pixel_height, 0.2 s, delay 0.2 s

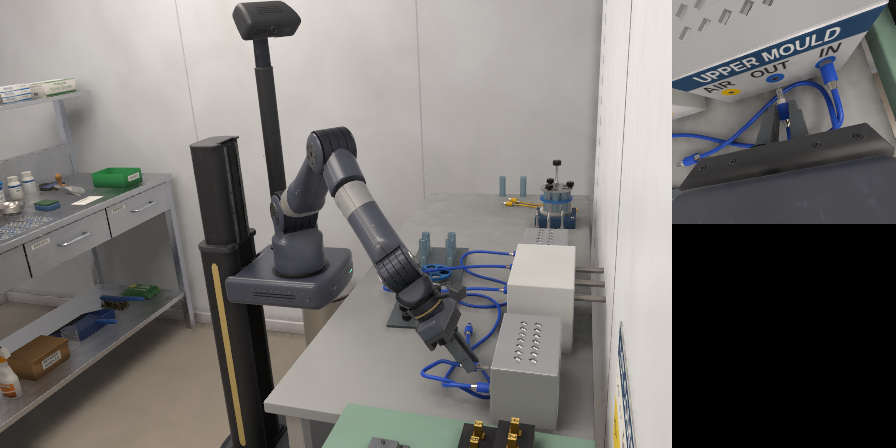R 203 640 1030, 54 81 -21, -36 0 -93, 16. Base. Camera 692, -3 31 95, 100 9 0

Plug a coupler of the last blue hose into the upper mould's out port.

R476361054501500501484
